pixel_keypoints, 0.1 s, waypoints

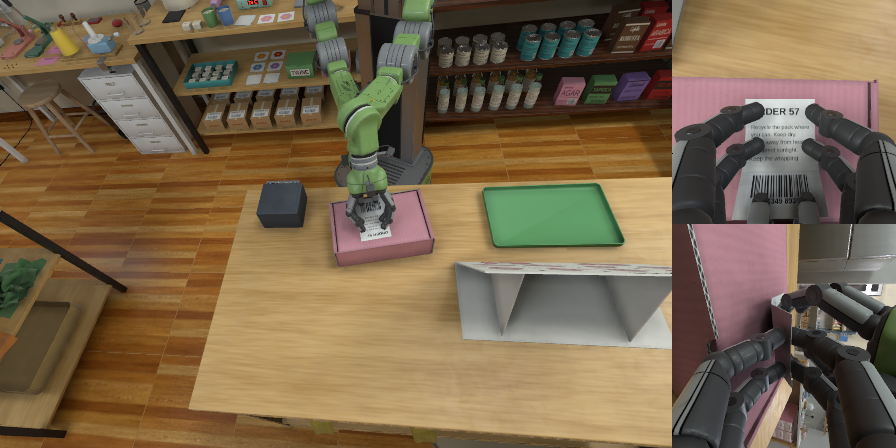R 83 -61 898, 12 95 -27, -11 -26 -96, 0, tips 18 -5 146, 18 9 146, -18 9 147, -18 -5 147. L 90 -5 867, 16 86 49, -99 15 7, 35, tips 19 26 147, 18 -25 147, -18 -26 147, -18 26 146. Base. Camera 829, -14 -54 -83

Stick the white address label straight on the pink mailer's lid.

R524400497531465495531461495t500500500i500500500m500500500r500500500 L529436515523503515548497515t500500500i500500500m500500500r500501500 B500500499
